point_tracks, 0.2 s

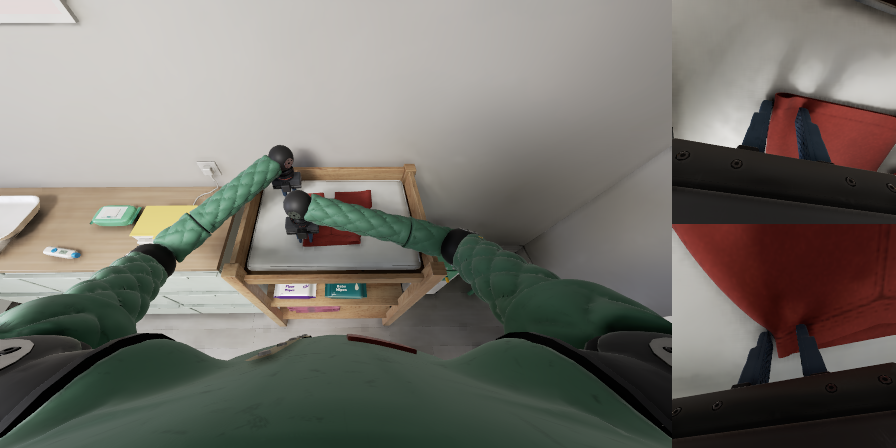R -115 57 850, 0 55 83, 100 -5 3, 28. L -194 -119 967, 0 55 83, 100 -4 3, 28. Base. Head 0 56. Camera 1658, 0 -55 -83
0: (300.7, 220.2, 0.750)
1: (298.4, 238.2, 0.850)
2: (311.1, 237.6, 0.851)
10: (284.8, 175.2, 0.867)
11: (295.6, 195.3, 0.968)
12: (284.4, 195.8, 0.967)
base: (0.000, 0.000, 0.000)
head: (-0.003, 0.977)

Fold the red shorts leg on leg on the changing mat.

0: (302.0, 220.5, 0.752)
1: (300.4, 238.5, 0.852)
2: (311.4, 237.9, 0.853)
10: (285.9, 175.8, 0.870)
11: (295.9, 195.8, 0.971)
12: (285.9, 196.2, 0.969)
